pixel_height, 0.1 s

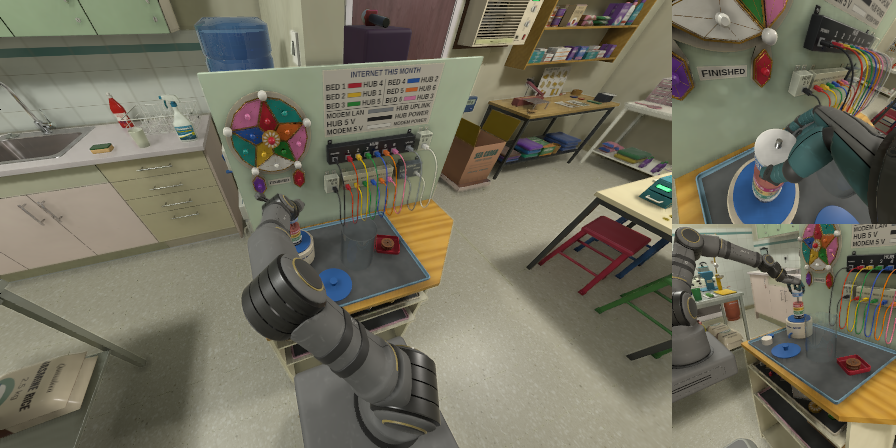R -160 522 590, -40 85 35, 66 0 75, 33, tips 13 8 104, 13 68 105, 6 38 52. Base. Head -18 44. Camera 766, 0 69 72, 100 0 0

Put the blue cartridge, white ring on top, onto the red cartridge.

R290219218500500500485t501512499i501489499m500500500 B500500500 E501500
